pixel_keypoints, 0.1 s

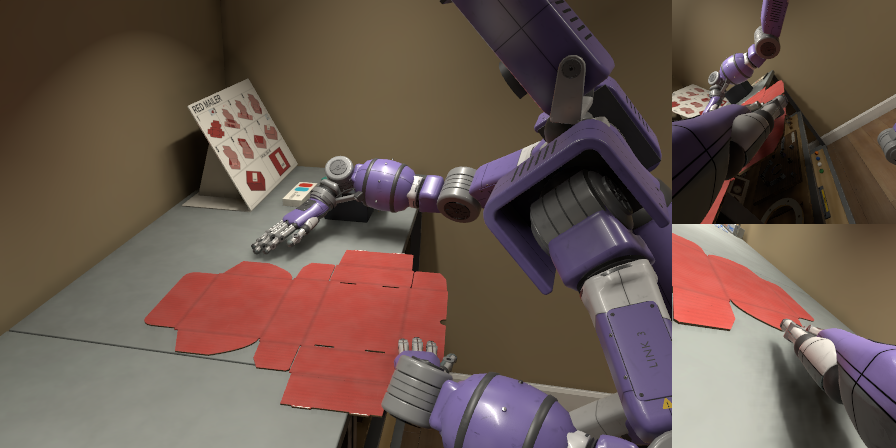R -84 79 1444, -13 98 14, -77 -1 -64, 29, tips 56 104 74, 27 144 97, 4 153 102, -17 145 97. L 129 273 965, 4 74 67, -11 67 -73, 29, tips 56 -104 74, 26 -144 97, 4 -153 102, -18 -145 97. Base. Camera 1385, 0 -93 -37

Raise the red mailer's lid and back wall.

R469472501469550500454551503t500500501i500499500m500500500r500500500 L593709514589796516591757511t499499500i500500500m500500500r500500500 B500500500
